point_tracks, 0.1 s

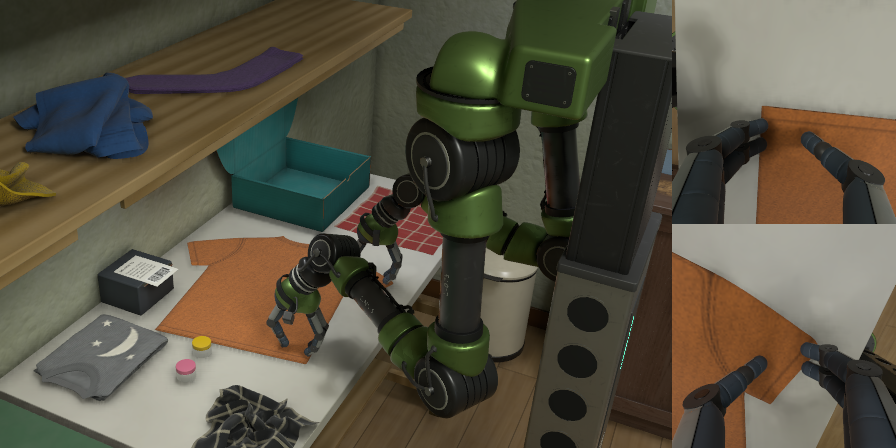R 89 114 1856, -3 87 50, 99 9 -10, 36, tips 0 -27 145, 12 26 147, -12 26 147. L -77 238 1629, -3 87 49, -96 -16 24, 36, tips 0 27 146, 12 -26 146, -12 -26 146. Base. Camera 1040, 3 -87 -49
0: (376.9, 227.2, 1.797)
1: (361.8, 271.7, 1.859)
2: (386.3, 274.1, 1.853)
3: (0.000, -0.027, 0.145)
4: (0.012, 0.026, 0.147)
5: (-0.012, 0.026, 0.147)
10: (296.7, 292.2, 1.569)
11: (283.4, 339.2, 1.635)
12: (309.9, 344.7, 1.622)
13: (0.000, 0.027, 0.146)
14: (0.012, -0.026, 0.146)
15: (-0.012, -0.026, 0.146)
base: (0.000, 0.000, 0.000)

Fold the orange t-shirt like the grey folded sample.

0: (376.4, 230.5, 1.801)
1: (361.3, 274.7, 1.864)
2: (385.9, 277.1, 1.858)
3: (0.000, -0.028, 0.145)
10: (296.0, 296.0, 1.573)
11: (282.6, 342.6, 1.639)
12: (309.2, 348.2, 1.626)
13: (0.000, 0.028, 0.146)
